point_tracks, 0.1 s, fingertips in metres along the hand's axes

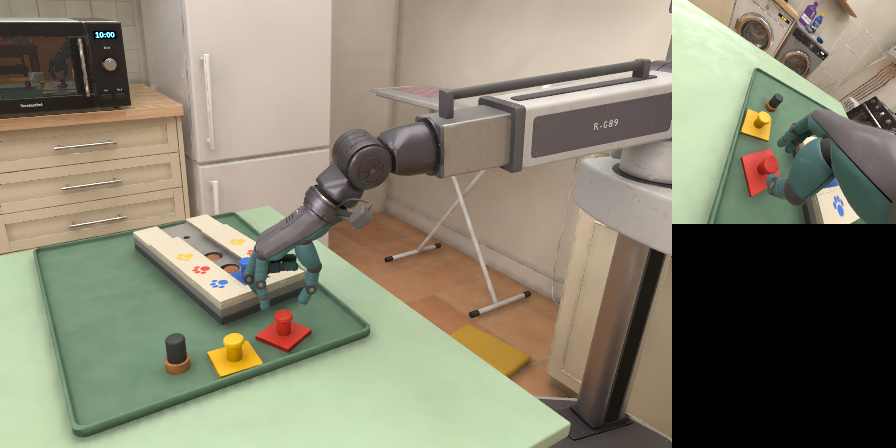R -76 106 773, -2 92 38, -99 4 -14, 41, tips 15 20 122, 23 75 123, 6 75 123, -8 31 78, -18 32 70. Camera 470, 2 -92 -38
0: (280.9, 219.7, 0.728)
1: (303.5, 294.8, 0.778)
2: (261.7, 297.2, 0.769)
3 thumb: (0.015, 0.020, 0.122)
4 index: (0.023, 0.075, 0.123)
5 middle: (0.006, 0.075, 0.123)
6 ring: (-0.008, 0.031, 0.078)
7 little: (-0.018, 0.032, 0.070)

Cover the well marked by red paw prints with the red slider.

0: (280.6, 222.3, 0.730)
1: (303.2, 297.0, 0.780)
2: (261.4, 299.5, 0.771)
3 thumb: (0.015, 0.019, 0.122)
5 middle: (0.006, 0.075, 0.122)
6 ring: (-0.008, 0.031, 0.077)
